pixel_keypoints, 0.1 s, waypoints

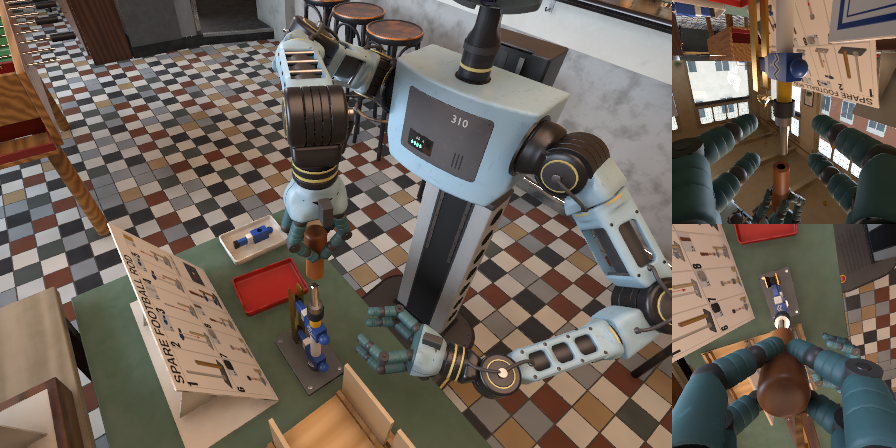R -31 33 601, -3 71 70, 94 -22 26, 1, tips 21 -7 128, 19 11 129, -19 8 129, -19 -10 129. L 60 193 700, -93 -27 24, -37 65 -67, 42, tips 19 30 131, 19 -29 131, -19 -29 131, -19 29 131. Base. Camera 847, 3 -71 -70

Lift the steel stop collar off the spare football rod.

R483437547477526541488522539t497510495i500479489m500481489r500521489 L583687508514670511524633505t500498500i500503499m500503499r500497499 B500500500
